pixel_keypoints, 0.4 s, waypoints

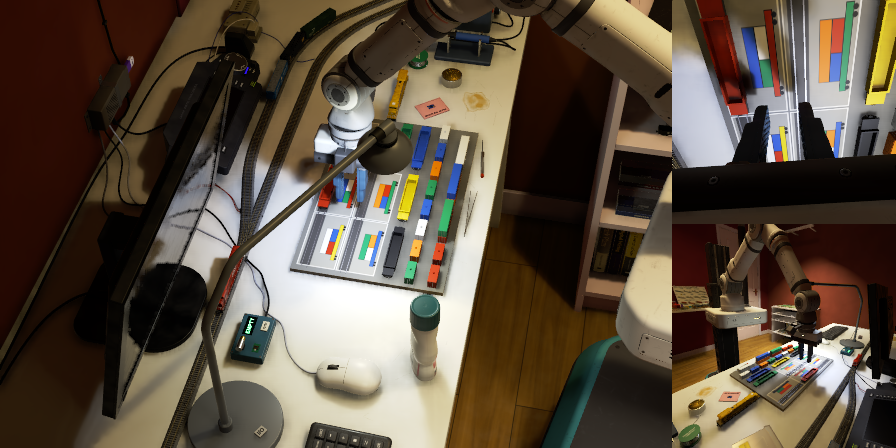R 24 -54 1880, 1 74 68, 97 15 -18, 26. Base. Camera 1421, -4 -66 -75

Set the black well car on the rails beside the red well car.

R562423477544517467572523467 B500500500
